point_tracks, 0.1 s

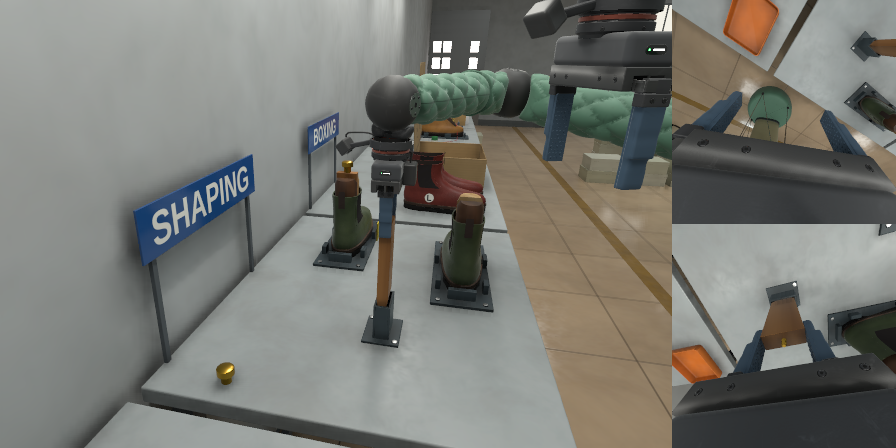R 91 1 786, 0 94 35, 24 -34 91, 52. L 259 -64 457, 0 94 35, -11 -35 93, 110. Camera 502, 0 -94 -35
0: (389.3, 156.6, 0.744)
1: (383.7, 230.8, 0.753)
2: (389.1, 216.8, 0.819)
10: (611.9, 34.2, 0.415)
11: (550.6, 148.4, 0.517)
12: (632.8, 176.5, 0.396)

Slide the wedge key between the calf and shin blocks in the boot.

0: (396.8, 115.9, 0.727)
1: (392.4, 191.2, 0.742)
2: (393.7, 181.8, 0.798)
10: (612.5, 34.2, 0.414)
11: (550.9, 148.4, 0.517)
12: (633.2, 176.5, 0.396)
